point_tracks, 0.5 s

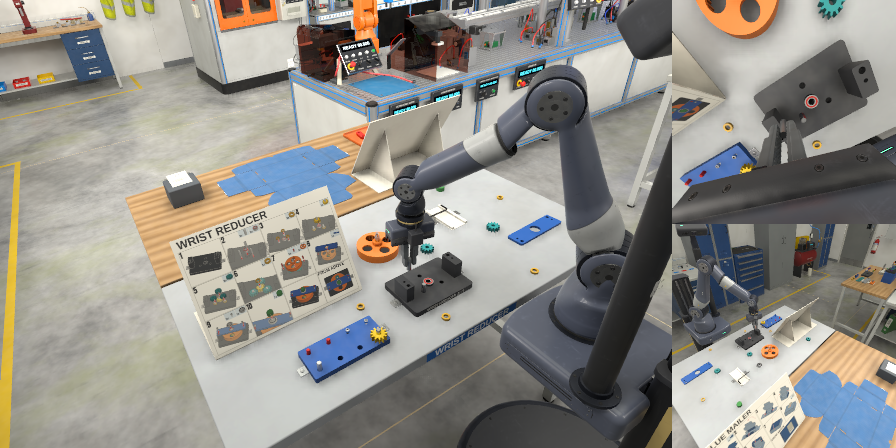R 187 92 1126, 8 82 56, 96 -22 18, 11. Base. Camera 834, -8 -83 -56
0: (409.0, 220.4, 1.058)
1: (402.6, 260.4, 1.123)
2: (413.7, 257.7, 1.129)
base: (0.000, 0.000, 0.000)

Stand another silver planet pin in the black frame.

0: (420.3, 221.2, 1.117)
1: (415.7, 258.8, 1.183)
2: (422.6, 257.1, 1.186)
